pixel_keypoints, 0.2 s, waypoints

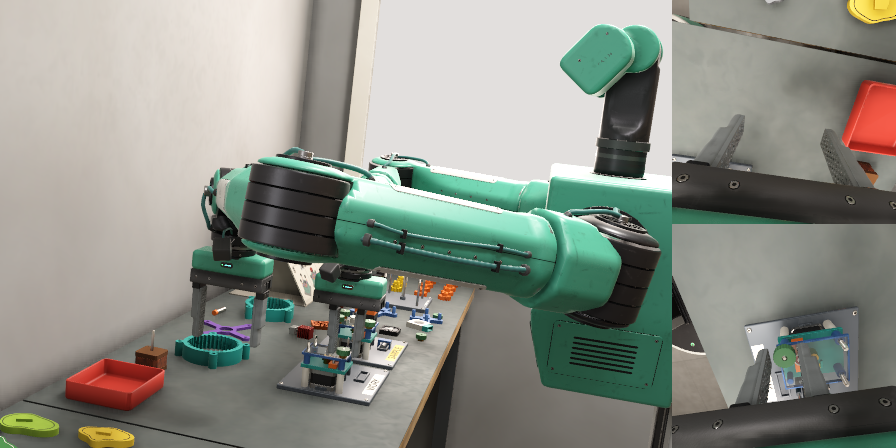R 14 202 1369, -10 98 16, -96 -14 23, 28. L -162 161 1231, -11 98 15, -96 -14 24, 80. Base. Camera 493, 10 -98 -15

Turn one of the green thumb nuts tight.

R515575500521681509493681491 L398542500359651501422669499 B500500500
